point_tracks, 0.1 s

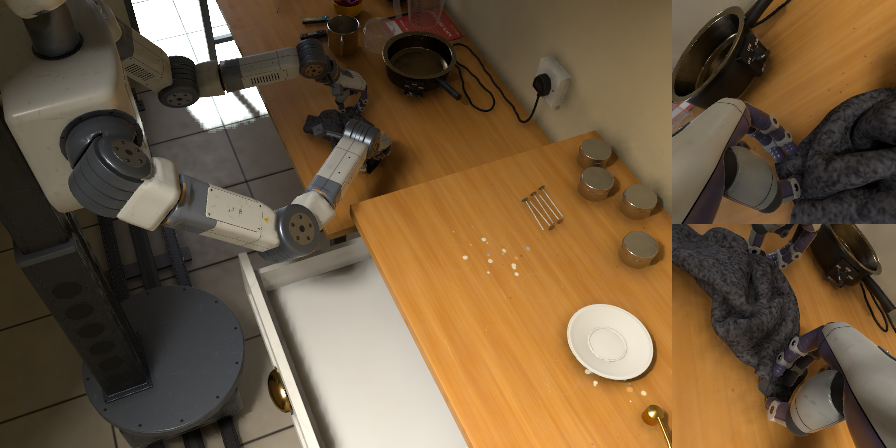R 75 -149 1664, 1 60 80, 33 -76 56, 20, tips 15 29 124, 24 65 125, 6 63 126, -10 40 67, -21 39 60. L 41 -301 1782, 0 61 79, -89 36 -28, 21, tips 15 -27 124, 24 -63 126, 6 -63 125, -10 -40 66, -22 -39 60. Camera 2004, 0 -60 -80
0: (366.7, 128.0, 1.568)
1: (362.8, 168.5, 1.653)
2: (367.8, 156.8, 1.676)
3: (0.015, 0.029, 0.124)
4: (0.024, 0.065, 0.125)
5: (0.006, 0.063, 0.126)
6: (-0.010, 0.040, 0.067)
7: (-0.021, 0.039, 0.060)
10: (351.5, 73.3, 1.687)
11: (343.6, 111.3, 1.776)
12: (357.3, 106.6, 1.787)
13: (0.015, -0.027, 0.124)
14: (0.024, -0.063, 0.126)
15: (0.006, -0.063, 0.125)
16: (-0.010, -0.040, 0.066)
17: (-0.022, -0.039, 0.060)

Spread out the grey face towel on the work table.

0: (366.8, 129.8, 1.572)
1: (363.3, 169.4, 1.658)
2: (367.4, 160.0, 1.677)
3: (0.015, 0.032, 0.124)
4: (0.024, 0.060, 0.125)
5: (0.006, 0.057, 0.126)
7: (-0.020, 0.039, 0.060)
10: (351.7, 74.3, 1.690)
11: (345.3, 111.7, 1.781)
12: (355.8, 108.0, 1.790)
13: (0.015, -0.032, 0.124)
14: (0.024, -0.058, 0.126)
15: (0.006, -0.058, 0.125)
17: (-0.021, -0.039, 0.060)
